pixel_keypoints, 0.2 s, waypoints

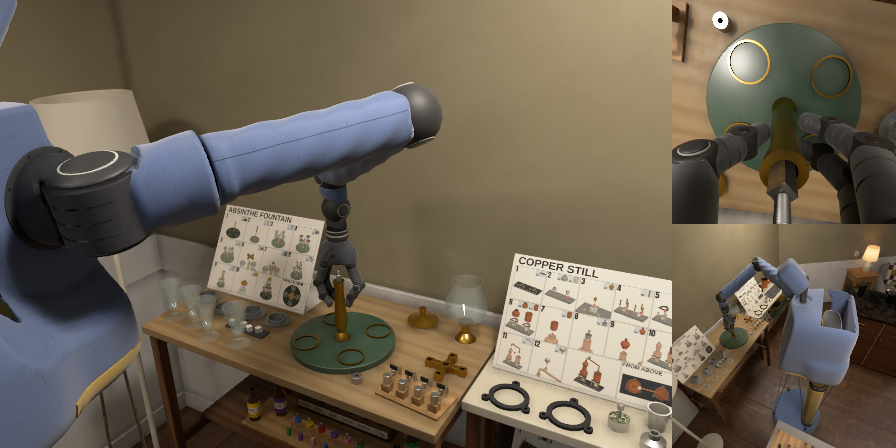R 11 207 1578, 4 95 31, -88 -11 45, 26, tips 0 -26 177, 15 25 178, -15 20 177. Base. Camera 891, -6 -93 -35

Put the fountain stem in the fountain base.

R501546498517610492489602504t500475500i500521500m500527501 B500500500
